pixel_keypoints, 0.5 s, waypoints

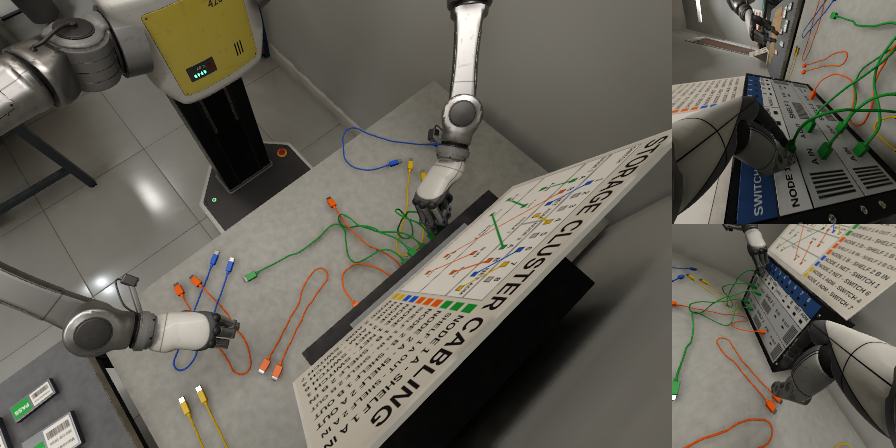R -230 212 723, 26 33 91, 96 -6 -26, 14, tips 15 29 134, 17 72 136, 7 47 80, -11 44 71. L 228 4 771, 36 79 49, 78 -54 30, 3, tips 16 -37 134, 17 -64 135, 7 -48 68, -11 -47 60. Base. Camera 941, -1 -38 -93

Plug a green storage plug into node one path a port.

R351647500381652500396652500t500500500i500499500m500499499r500500500 L590434502606500500601507503t504467485i507532484m500500500r500501500 B500500500
